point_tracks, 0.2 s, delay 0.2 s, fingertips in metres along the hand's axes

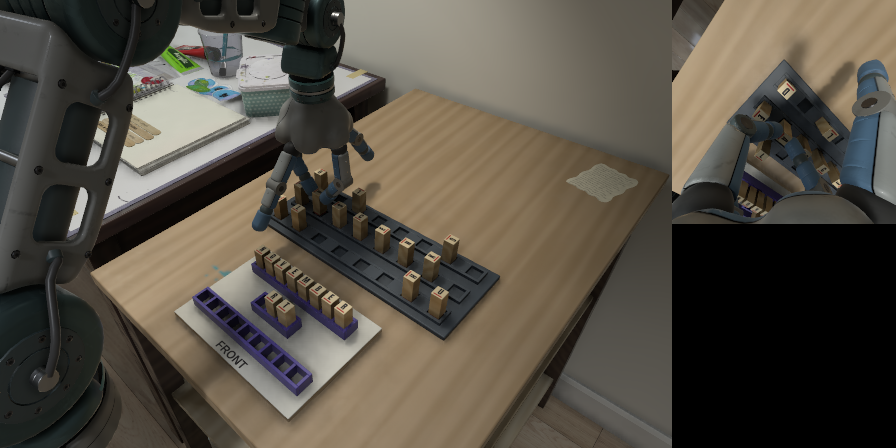R -26 -52 742, 3 76 65, 73 42 -53, 11, tips 0 -15 156, 116 0 144, 0 15 156, -117 0 144. Base. Camera 499, -3 -76 -65
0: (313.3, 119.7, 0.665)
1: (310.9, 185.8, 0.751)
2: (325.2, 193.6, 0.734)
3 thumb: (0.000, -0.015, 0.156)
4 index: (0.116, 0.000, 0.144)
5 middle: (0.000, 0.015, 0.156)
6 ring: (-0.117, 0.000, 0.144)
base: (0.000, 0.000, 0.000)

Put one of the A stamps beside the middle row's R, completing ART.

0: (310.1, 88.9, 0.629)
1: (310.2, 163.5, 0.712)
2: (320.4, 168.1, 0.701)
3 thumb: (0.000, -0.008, 0.152)
4 index: (0.105, 0.000, 0.151)
5 middle: (0.000, 0.002, 0.150)
6 ring: (-0.108, 0.000, 0.151)
